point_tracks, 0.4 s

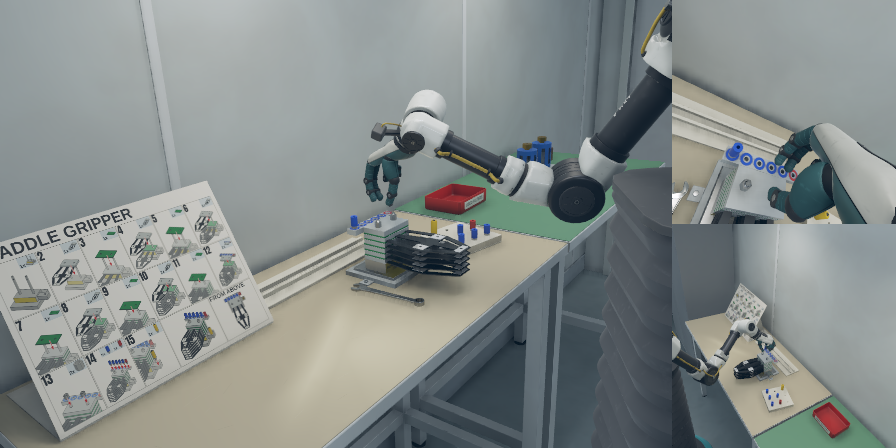R 102 -57 1280, 1 93 35, -58 -28 76, 26, tips 15 26 124, 24 68 125, 6 67 125, -10 41 61, -21 39 57. Base. Camera 1394, -7 -94 -33
0: (382.9, 142.0, 1.238)
1: (388.8, 199.2, 1.263)
2: (375.2, 193.9, 1.298)
3: (0.015, 0.026, 0.124)
4: (0.024, 0.068, 0.125)
5: (0.006, 0.067, 0.125)
6: (-0.010, 0.041, 0.061)
7: (-0.021, 0.039, 0.057)
base: (0.000, 0.000, 0.000)

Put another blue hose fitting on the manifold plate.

0: (429.1, 150.8, 1.286)
1: (433.9, 205.9, 1.310)
2: (421.8, 200.1, 1.349)
3: (0.015, 0.025, 0.124)
5: (0.006, 0.068, 0.125)
6: (-0.010, 0.040, 0.065)
7: (-0.021, 0.039, 0.059)
